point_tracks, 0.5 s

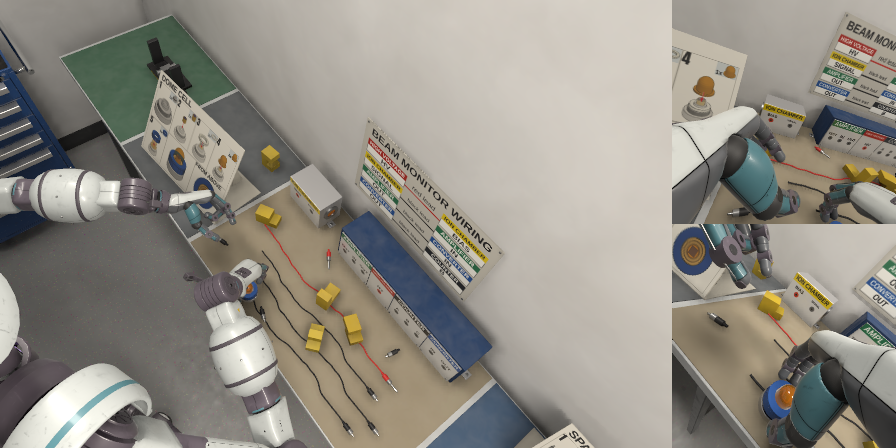R -262 189 1450, -7 52 85, 55 -69 46, 62, tips 21 17 153, 34 99 155, 9 99 154. L -329 10 1426, 58 73 36, -58 68 -44, 29, tips 21 -24 153, 22 -92 155, 9 -54 92. Camera 2293, 8 -50 -86
0: (242.7, 269.5, 1.347)
1: (237.2, 297.7, 1.431)
2: (254.9, 276.9, 1.469)
3: (0.021, 0.017, 0.153)
4: (0.034, 0.099, 0.155)
5: (0.009, 0.099, 0.154)
10: (193.4, 195.3, 1.383)
11: (215.7, 232.3, 1.415)
12: (227.4, 220.6, 1.437)
13: (0.021, -0.024, 0.153)
14: (0.022, -0.092, 0.155)
15: (0.009, -0.054, 0.092)

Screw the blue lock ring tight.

0: (243.9, 269.9, 1.346)
1: (250.6, 299.5, 1.431)
2: (243.4, 275.0, 1.468)
3: (0.022, 0.017, 0.153)
4: (0.034, 0.098, 0.155)
10: (193.6, 195.6, 1.384)
11: (215.9, 232.5, 1.415)
12: (227.6, 220.9, 1.438)
14: (0.022, -0.093, 0.155)
15: (0.009, -0.055, 0.092)
